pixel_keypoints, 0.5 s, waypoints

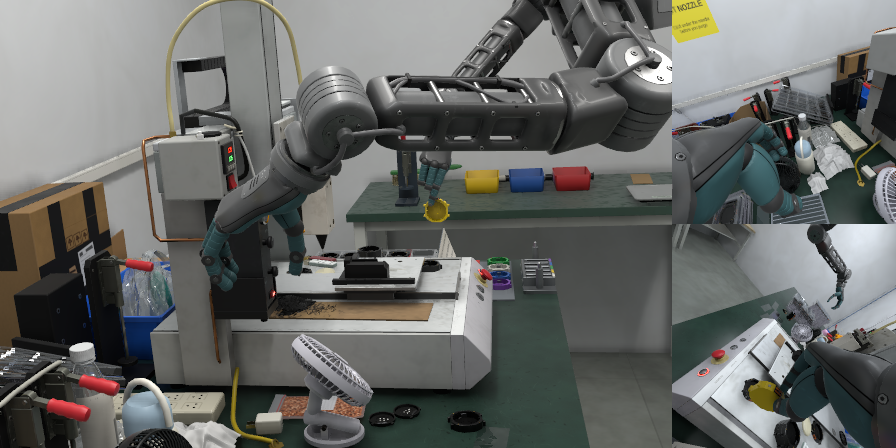R 208 -55 1729, -19 96 21, -17 18 -97, 1, tips 15 35 124, 16 59 126, 7 45 66, -10 41 59. L -85 49 923, 9 83 54, 100 -6 -8, 60, tips 15 -9 125, 21 -84 125, 5 -84 125, -13 -85 122. Base. Camera 629, -7 -97 -24

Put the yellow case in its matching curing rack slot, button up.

R606380500594460498594462502t500507498i501493498m500500500r500500500 L410428499462559499390564499t500500500i500500500m500500500r500500500 B543389460
